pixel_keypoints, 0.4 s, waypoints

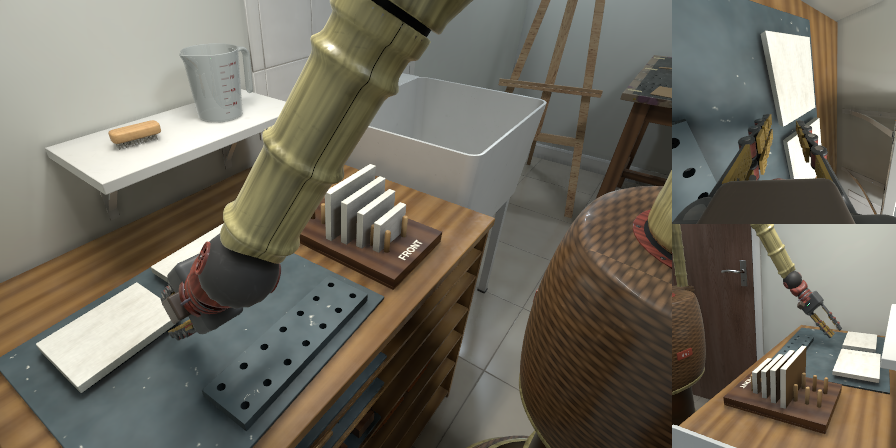R -247 137 654, -53 33 78, -50 -87 3, 39. Base. Camera 1310, -1 -83 -56

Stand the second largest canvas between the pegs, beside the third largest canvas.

R340636512330679507308635500 B500500500
